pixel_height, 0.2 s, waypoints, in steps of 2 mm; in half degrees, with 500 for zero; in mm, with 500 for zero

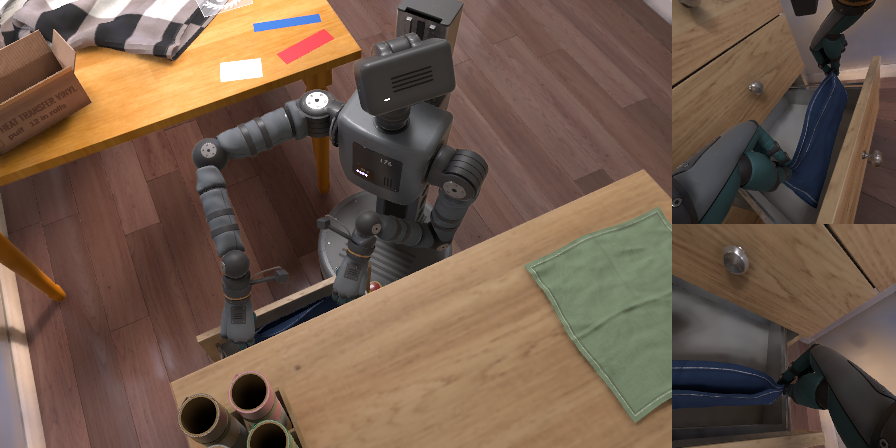R -238 1255 402, -5 100 -1, 3 0 -100, 0, tips 5 53 121, 19 51 125, 6 49 68, -10 43 56, -22 42 51. L -26 1253 505, -19 98 -7, 24 12 96, 0, tips 10 -41 124, 18 -49 125, 6 -45 63, -10 -43 56, -22 -42 51. Camera 1779, -2 87 50, 100 2 0

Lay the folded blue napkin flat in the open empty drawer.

R249336257506500502500t512513496i500486494m500499499r500500500l500500500 L336297258504500500500t507481493i502518492m500500501r500500500l501501500
